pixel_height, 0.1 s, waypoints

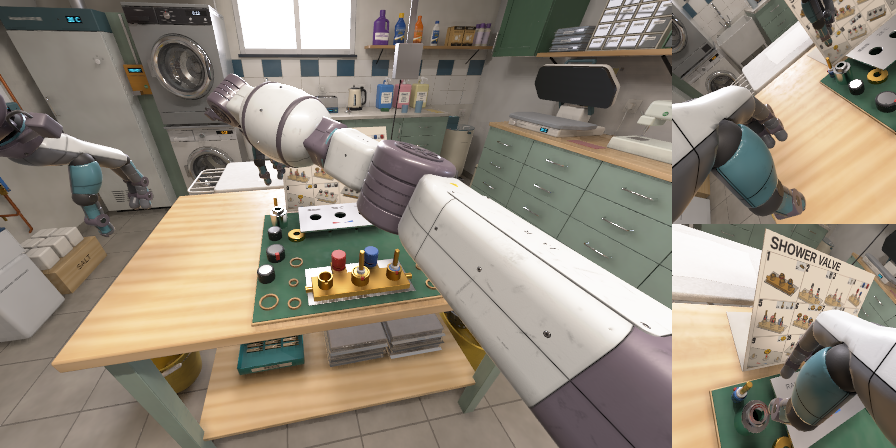R -192 299 730, -2 100 -1, 54 2 84, 17, tips 21 32 153, 23 84 155, 9 54 93. L -411 246 419, 0 100 0, 0 0 -100, 75, tips 21 -11 154, 30 -105 155, 6 -106 154. Base. Head -10 33. Camera 481, 0 55 84, 100 0 0

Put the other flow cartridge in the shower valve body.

R272179164502504499499t500500500i499500500m500500500 L123211237500499500499t500500500i500500500m500500500 B500500500 E500501
